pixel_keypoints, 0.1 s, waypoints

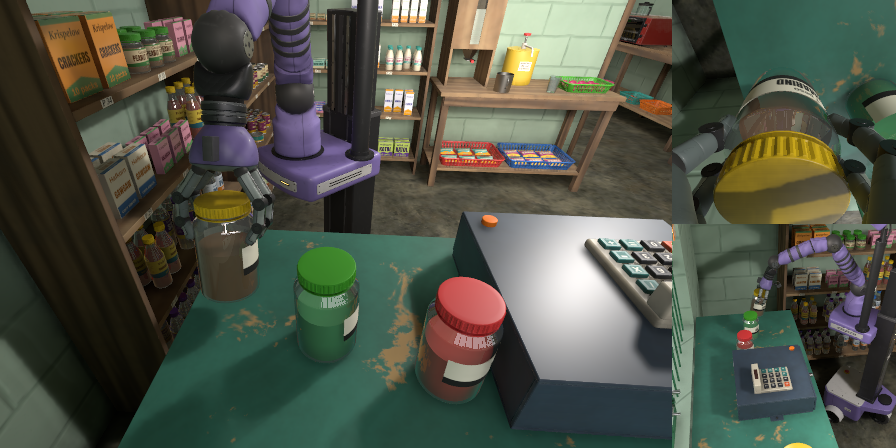R -162 8 520, -6 97 25, 99 8 -9, 73, tips 19 -46 146, 18 43 146, -18 43 146, -18 -46 146. Camera 453, 1 -83 -56

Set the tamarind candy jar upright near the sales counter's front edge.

R393360609376475586425470623t499535492i500446480m500446480r500557479
